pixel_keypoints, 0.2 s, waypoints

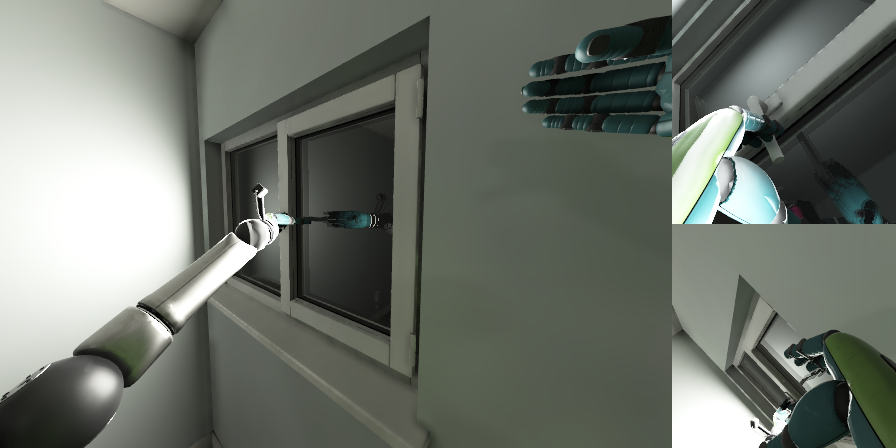R 185 -128 180, -90 -14 42, 44 -38 81, 96, tips 15 -12 123, 21 106 124, 4 106 125, -13 107 122, -28 104 102. L -129 -15 713, 68 -6 73, 73 14 -67, 96, tips 15 12 123, 21 -106 124, 3 -107 125, -13 -107 122, -28 -104 102. Camera 1517, 0 -100 -8

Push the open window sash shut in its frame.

R916212501 L427494516472495515450488513t500500500m501501500r500500500
